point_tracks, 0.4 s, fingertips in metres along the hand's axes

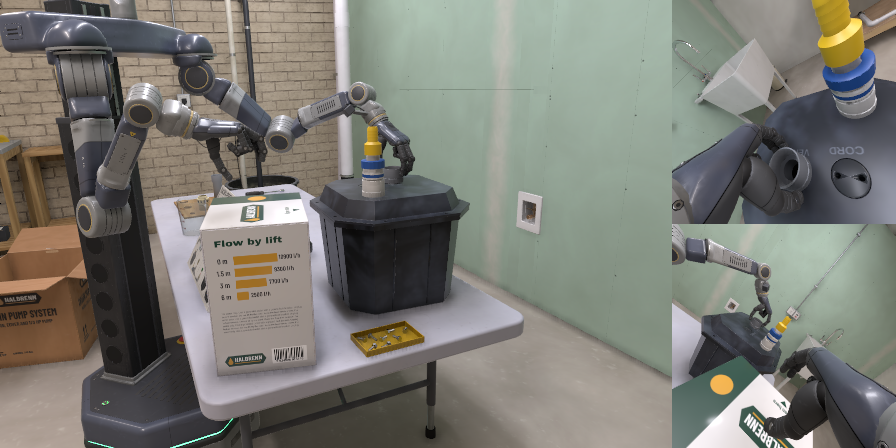R -202 -129 1085, 42 81 42, 81 -54 23, 67, tips 15 6 125, 24 88 125, 7 87 125, -10 40 66, -21 39 59. L 160 -153 1402, 3 96 28, -77 -16 62, 60, tips 16 -9 124, 24 -84 125, 6 -84 125, -10 -41 62, -22 -40 56. Base. Camera 1107, -4 -96 -28
0: (214.6, 115.4, 1.035)
1: (226.1, 174.6, 1.075)
2: (259.8, 154.4, 1.095)
3 thumb: (0.015, 0.006, 0.125)
4 index: (0.024, 0.088, 0.125)
5 middle: (0.007, 0.087, 0.125)
6 ring: (-0.010, 0.040, 0.066)
7 little: (-0.021, 0.039, 0.059)
10: (391.5, 126.3, 1.368)
11: (379.9, 167.9, 1.426)
12: (403.4, 170.4, 1.377)
13 thumb: (0.016, -0.009, 0.124)
14 index: (0.024, -0.084, 0.125)
15 middle: (0.006, -0.084, 0.125)
16 ring: (-0.010, -0.041, 0.062)
17 little: (-0.022, -0.040, 0.056)
base: (0.000, 0.000, 0.000)

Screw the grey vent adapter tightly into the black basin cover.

0: (214.7, 115.4, 1.035)
1: (226.1, 174.7, 1.075)
2: (259.9, 154.4, 1.095)
3 thumb: (0.016, 0.005, 0.124)
4 index: (0.024, 0.087, 0.126)
5 middle: (0.006, 0.087, 0.124)
10: (391.3, 126.3, 1.366)
11: (377.9, 170.1, 1.393)
12: (405.0, 168.2, 1.406)
13 thumb: (0.015, -0.009, 0.124)
14 index: (0.024, -0.083, 0.125)
15 middle: (0.006, -0.085, 0.125)
16 ring: (-0.010, -0.041, 0.066)
17 little: (-0.022, -0.040, 0.058)
